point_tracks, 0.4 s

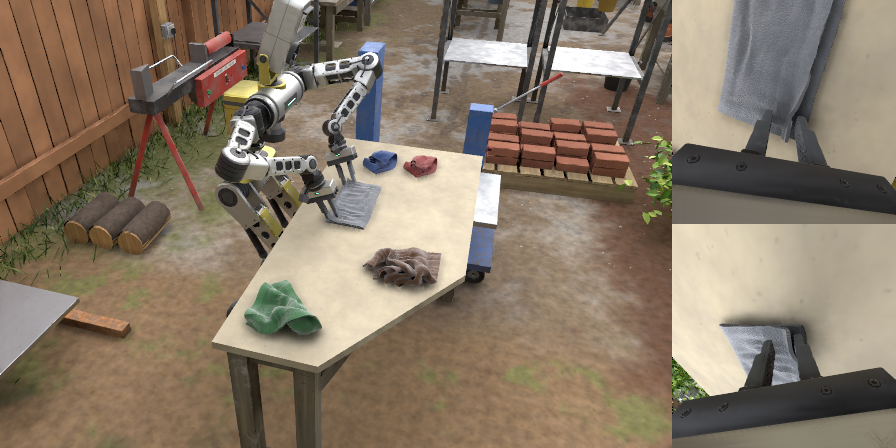R -14 -34 1866, 41 77 50, -87 18 45, 26. L 49 -166 2059, 30 93 20, -90 21 39, 30. Base. Camera 1803, 1 -83 -56
0: (316.2, 185.2, 1.806)
1: (336.9, 211.8, 1.855)
2: (325.3, 214.2, 1.876)
10: (338.2, 149.2, 2.035)
11: (341.9, 180.9, 2.069)
12: (353.7, 177.8, 2.049)
base: (0.000, 0.000, 0.000)

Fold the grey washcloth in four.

0: (314.1, 184.2, 1.805)
1: (334.8, 210.8, 1.854)
2: (323.3, 213.2, 1.875)
10: (336.5, 148.2, 2.035)
11: (340.1, 179.9, 2.069)
12: (352.0, 176.8, 2.050)
